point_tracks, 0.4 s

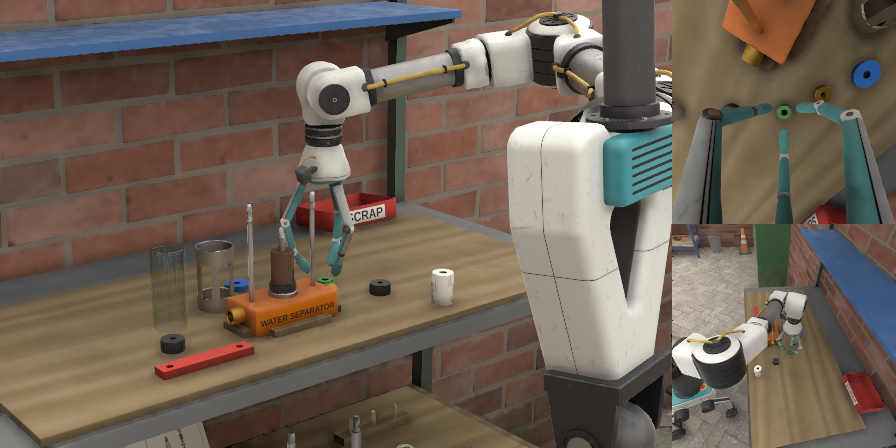R -18 66 1833, 1 96 29, -61 -22 76, 43, tips 0 -28 199, 24 14 200, -24 14 199. Base. Camera 637, -1 -96 -29
0: (323.1, 192.5, 1.799)
1: (335.5, 268.3, 1.809)
2: (312.3, 258.6, 1.857)
3: (0.000, -0.028, 0.199)
4: (0.024, 0.014, 0.200)
5: (-0.024, 0.014, 0.199)
base: (0.000, 0.000, 0.000)

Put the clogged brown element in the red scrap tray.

0: (313.8, 130.1, 1.738)
1: (327.1, 208.9, 1.747)
2: (302.7, 200.3, 1.796)
3: (0.000, -0.029, 0.199)
4: (0.025, 0.014, 0.200)
